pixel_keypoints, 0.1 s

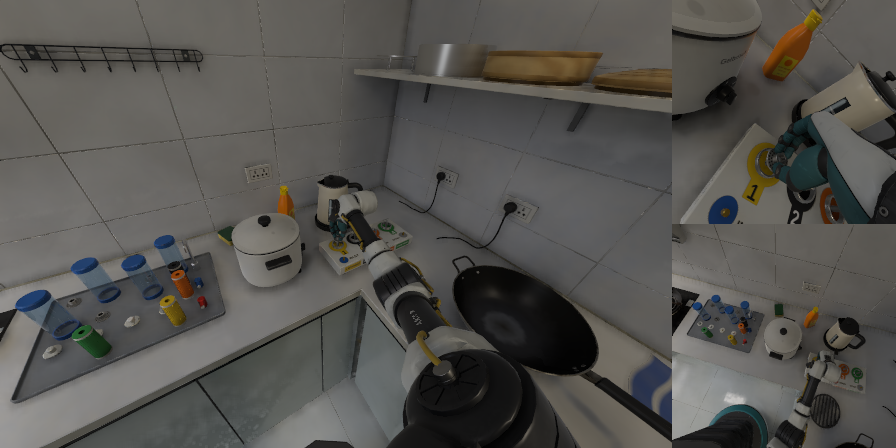R 10 47 908, -2 81 58, -57 -49 66, 11, tips 14 35 124, 23 60 124, 6 61 124, -10 43 56, -22 42 51. Base. Head -45 34. Camera 1465, 2 -81 -58

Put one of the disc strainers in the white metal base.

R502481507503522511500519502t502509497i499495498m500496498r500500500l501499501 B500500500 E500500
